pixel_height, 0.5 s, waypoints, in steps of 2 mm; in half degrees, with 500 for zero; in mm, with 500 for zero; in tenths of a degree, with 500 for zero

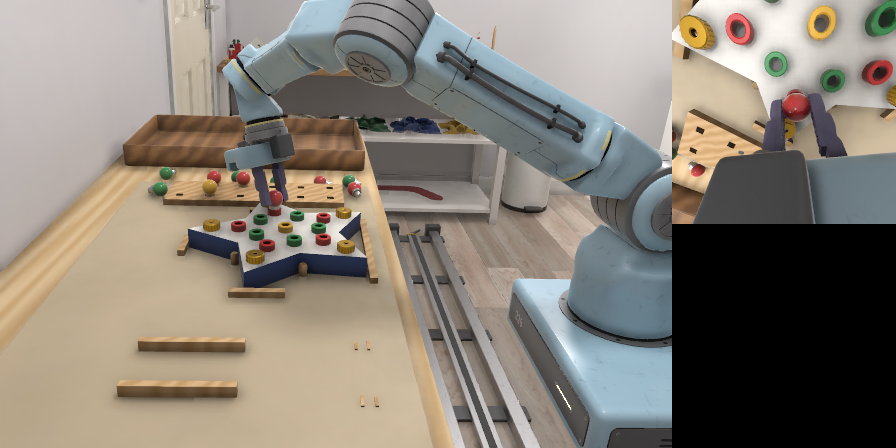R -81 344 947, 23 94 -25, -70 -2 -72, 25. Base. Camera 1181, 1 38 92, 100 -3 0

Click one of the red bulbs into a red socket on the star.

R279193419501500498515 B500500500
